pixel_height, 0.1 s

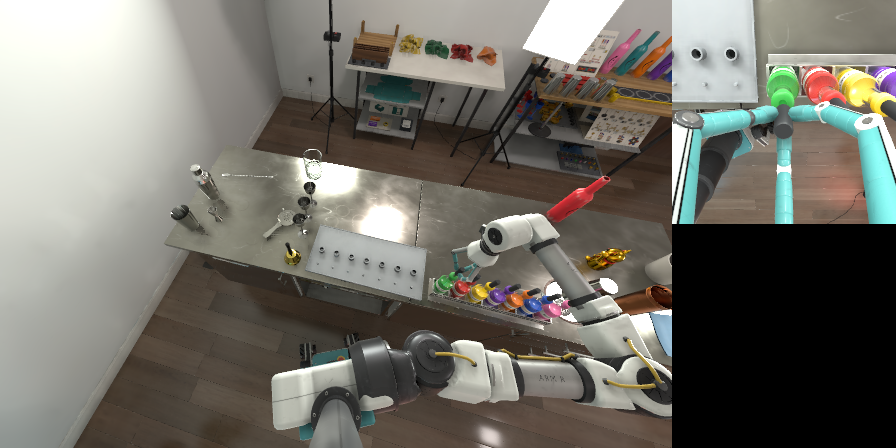R 438 885 313, 0 100 0, 71 0 -71, 12, tips 0 -13 198, 10 6 199, -11 7 199. Base. Camera 1143, -1 87 50, 100 1 0

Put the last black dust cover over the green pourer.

R457272236500500500488t500509497i486492494m513494495
